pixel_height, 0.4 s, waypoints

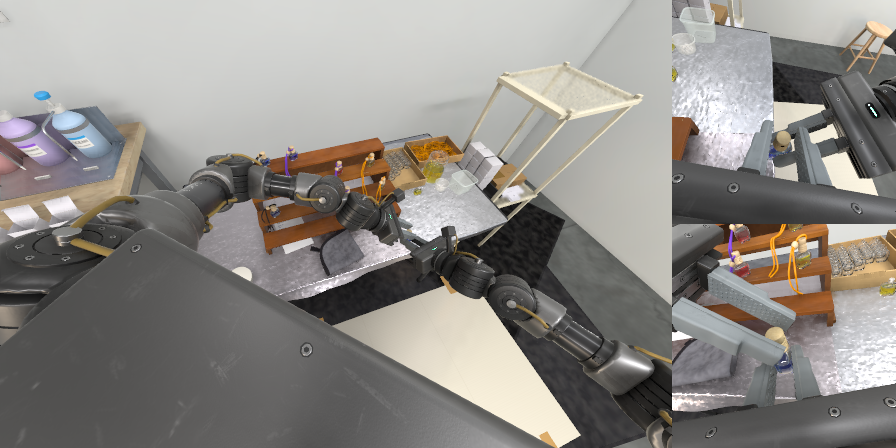R 217 588 351, -43 47 77, 87 0 49, 18. L 214 549 355, 81 58 10, 12 0 -99, 26. Camera 696, 0 82 57, 100 0 0

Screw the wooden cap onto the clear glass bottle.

R406238109500512500482 L408231146500488500500
